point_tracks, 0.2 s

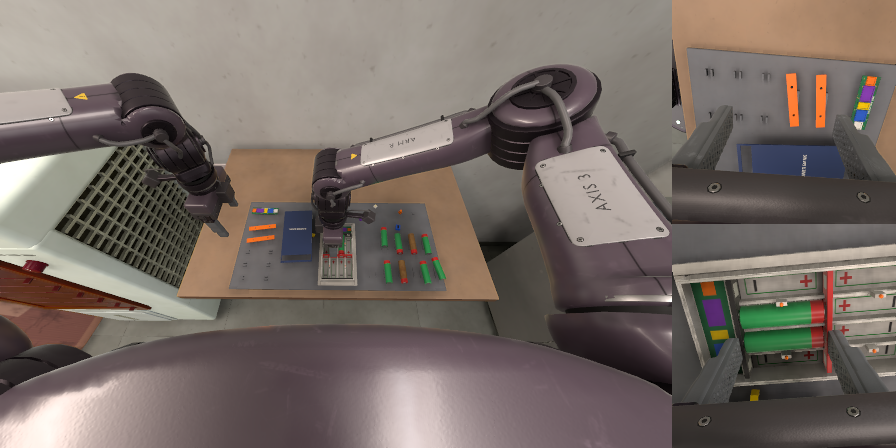R -7 51 657, 0 53 85, -1 85 -53, 69. L -269 -17 557, 0 53 85, 2 -85 53, 80. Base. Head 0 58. Camera 623, 0 -53 -85
0: (332.2, 218.3, 0.555)
1: (332.7, 227.5, 0.681)
2: (332.4, 254.5, 0.634)
10: (202.8, 183.5, 0.456)
11: (232.2, 200.2, 0.584)
12: (221.3, 233.8, 0.531)
base: (0.000, 0.000, 0.000)
head: (-0.001, 1.012)

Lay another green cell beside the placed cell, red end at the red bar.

0: (332.4, 217.1, 0.551)
1: (332.9, 225.3, 0.679)
2: (332.5, 255.2, 0.627)
10: (202.9, 183.3, 0.456)
11: (232.3, 200.1, 0.584)
12: (221.3, 233.7, 0.531)
